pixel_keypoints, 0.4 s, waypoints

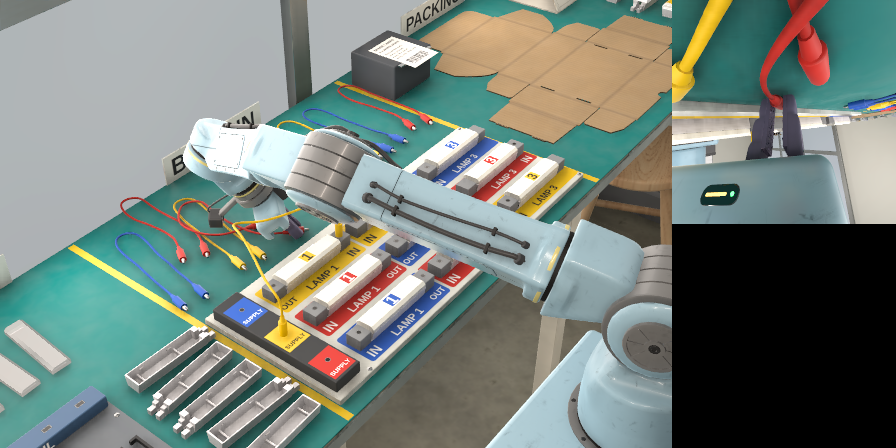R -68 2 1539, 57 58 58, -19 -59 78, 11. Base. Camera 1750, -4 -79 -61

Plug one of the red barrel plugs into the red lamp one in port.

R411423495458498498455487493
